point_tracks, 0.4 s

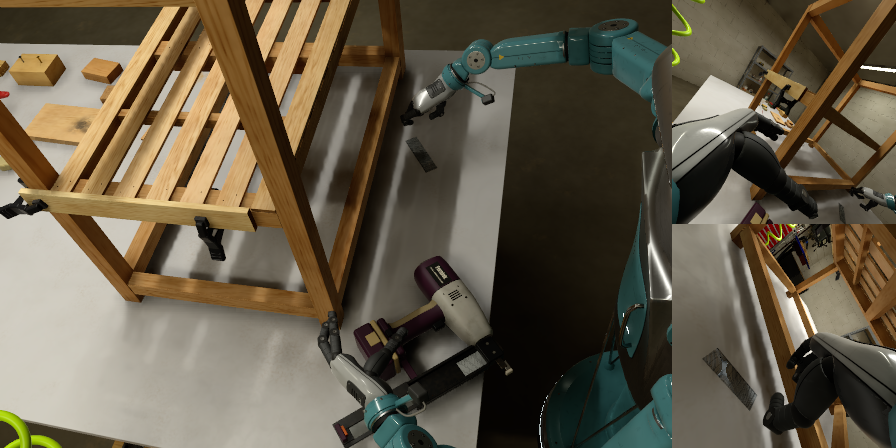R 209 -254 1564, -11 41 91, -93 29 -24, 27, tips 16 18 106, 16 76 107, 6 44 74. L 49 167 1023, 26 -67 70, 97 16 -20, 96, tips 15 12 123, 21 -106 124, 4 -106 125. Camera 1210, -16 -59 -79
0: (431.2, 91.9, 1.455)
1: (427.7, 118.4, 1.570)
2: (410.7, 123.1, 1.558)
3: (0.016, 0.018, 0.106)
4: (0.016, 0.076, 0.107)
5: (0.006, 0.044, 0.074)
10: (347.2, 388.5, 0.939)
11: (400.6, 332.8, 1.011)
12: (330.9, 318.9, 1.035)
13: (0.015, 0.012, 0.123)
14: (0.021, -0.106, 0.124)
15: (0.004, -0.106, 0.125)

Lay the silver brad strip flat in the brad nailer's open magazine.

0: (431.7, 93.8, 1.460)
1: (427.8, 120.1, 1.575)
2: (411.0, 124.7, 1.563)
4: (0.016, 0.076, 0.108)
10: (348.7, 390.4, 0.944)
11: (401.6, 335.1, 1.016)
12: (332.2, 320.9, 1.039)
